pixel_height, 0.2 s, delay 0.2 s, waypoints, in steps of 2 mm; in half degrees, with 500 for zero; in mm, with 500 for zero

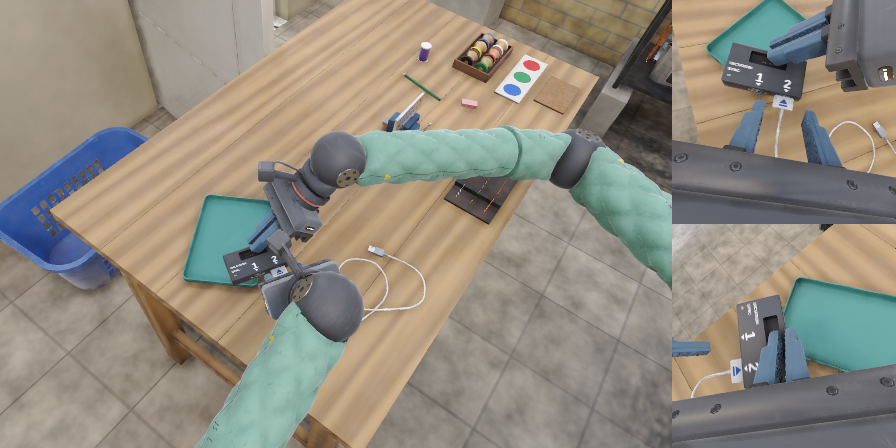R -81 710 456, -62 74 -28, -42 0 91, 6. L -28 696 385, -29 74 61, 90 0 43, 42. Camera 1614, 6 82 58, 100 -8 0

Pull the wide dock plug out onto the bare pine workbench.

R255241452500500500494 L282274454
